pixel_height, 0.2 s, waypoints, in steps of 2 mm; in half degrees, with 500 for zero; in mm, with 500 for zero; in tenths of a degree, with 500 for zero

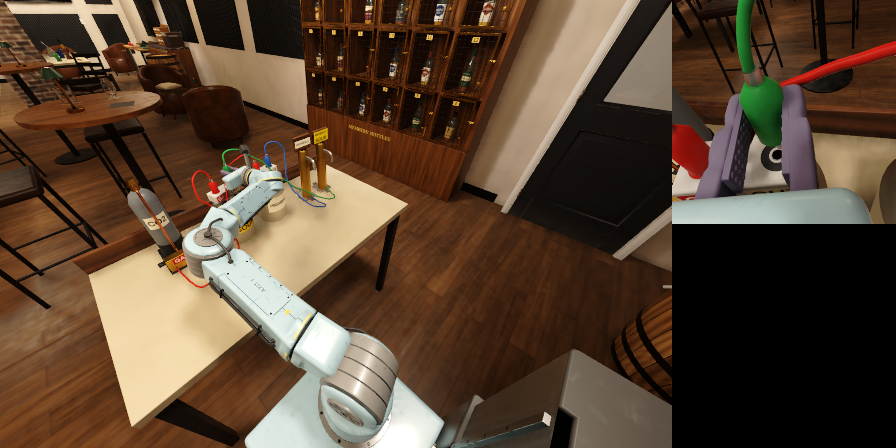R -389 422 772, -87 0 49, 49 0 87, 21. Base. Camera 1469, 0 67 75, 100 0 0

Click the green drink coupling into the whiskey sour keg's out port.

R228171520500500500480 B500500500
